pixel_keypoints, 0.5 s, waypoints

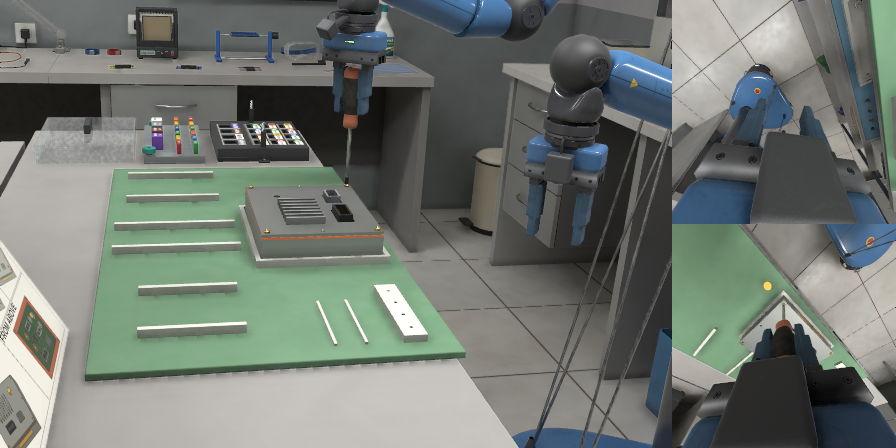R 26 -198 1390, -5 94 34, 93 17 -33, 30. L 298 9 1127, -5 94 34, -88 -20 44, 50. Base. Camera 1342, 5 -94 -34

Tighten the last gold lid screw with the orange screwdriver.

R519218501511325501518329502 L729381500691501500742517500 B500500500
